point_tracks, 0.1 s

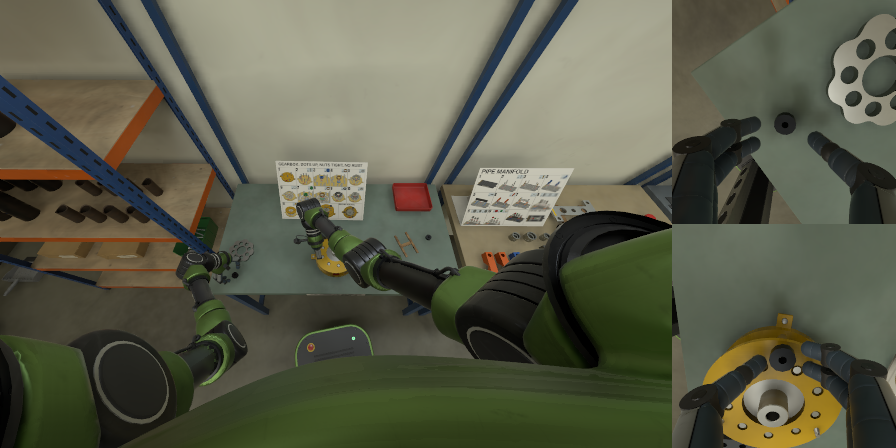R -81 113 992, 1 48 88, -24 -85 47, 35, tips 0 -27 146, 12 26 146, -12 26 146. L -456 213 979, -2 53 85, 56 -69 45, 48, tips 0 33 145, 12 -32 146, -12 -32 146. Base. Head -11 60. Camera 1827, 0 -50 -87
0: (314.2, 237.0, 0.887)
1: (317.9, 254.2, 0.979)
2: (315.4, 242.9, 1.005)
3: (0.000, -0.027, 0.146)
4: (0.012, 0.026, 0.146)
5: (-0.012, 0.026, 0.146)
10: (219.4, 261.1, 0.878)
11: (236.7, 265.6, 0.995)
12: (224.7, 277.9, 0.964)
13: (0.000, 0.033, 0.145)
14: (0.012, -0.032, 0.146)
15: (-0.012, -0.032, 0.146)
base: (0.000, 0.000, 0.000)
head: (-0.186, 1.050)

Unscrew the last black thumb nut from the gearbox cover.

0: (314.4, 237.0, 0.886)
1: (313.6, 254.2, 0.979)
2: (319.5, 243.8, 1.003)
3: (0.000, -0.026, 0.145)
10: (219.4, 261.1, 0.877)
11: (236.7, 265.6, 0.994)
12: (224.6, 278.0, 0.964)
13: (0.000, 0.034, 0.145)
